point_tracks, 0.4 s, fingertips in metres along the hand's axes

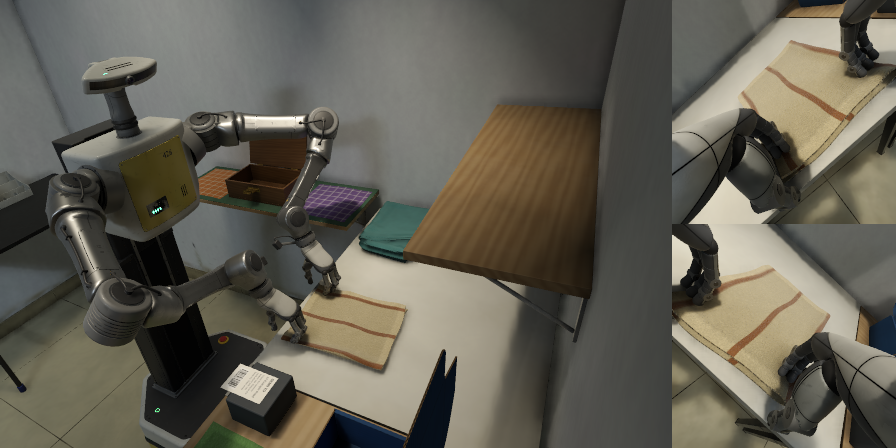R -142 297 1231, -7 82 57, 94 24 -23, 49, tips 13 18 134, 25 83 135, 6 83 135, -12 84 131. L -56 196 1384, -4 80 60, -82 -37 44, 50, tips 13 -18 134, 25 -83 135, 6 -84 135, -11 -85 131. Base. Camera 904, -10 -85 -52
0: (284.9, 297.3, 1.163)
1: (273.5, 324.6, 1.239)
2: (296.1, 331.7, 1.223)
3 thumb: (0.013, 0.018, 0.134)
4 index: (0.025, 0.083, 0.135)
5 middle: (0.006, 0.083, 0.135)
6 ring: (-0.012, 0.084, 0.131)
10: (317.9, 256.2, 1.312)
11: (308.6, 280.0, 1.399)
12: (326.1, 289.5, 1.369)
13 thumb: (0.013, -0.018, 0.134)
14 index: (0.025, -0.083, 0.135)
15 middle: (0.006, -0.084, 0.135)
16 ring: (-0.011, -0.085, 0.131)
base: (0.000, 0.000, 0.000)

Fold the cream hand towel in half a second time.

0: (285.0, 297.4, 1.163)
1: (273.6, 324.7, 1.239)
2: (296.1, 331.9, 1.223)
4 index: (0.025, 0.084, 0.136)
5 middle: (0.006, 0.084, 0.136)
6 ring: (-0.011, 0.084, 0.131)
10: (318.0, 256.4, 1.312)
11: (308.6, 280.1, 1.399)
12: (326.1, 289.7, 1.369)
14 index: (0.025, -0.083, 0.136)
15 middle: (0.006, -0.083, 0.136)
base: (-0.015, 0.000, 0.000)
